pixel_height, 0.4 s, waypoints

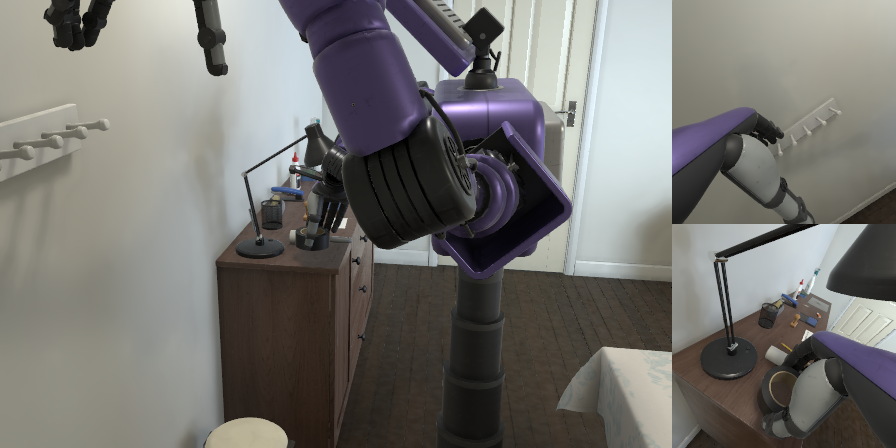R -78 756 2149, -25 97 1, 4 0 100, 106, tips 27 16 218, 36 146 219, 6 150 219, -22 141 213, -48 144 191. L -262 67 987, -16 98 9, 97 17 -19, 168, tips 26 19 216, 37 -182 218, 7 -183 219, -22 -184 213, -49 -181 180. Camera 841, 0 32 95, 100 -1 0

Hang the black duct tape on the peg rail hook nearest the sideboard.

R305234091499494499485t502528498i499484499m500488499r500500500l500500500 L148045774
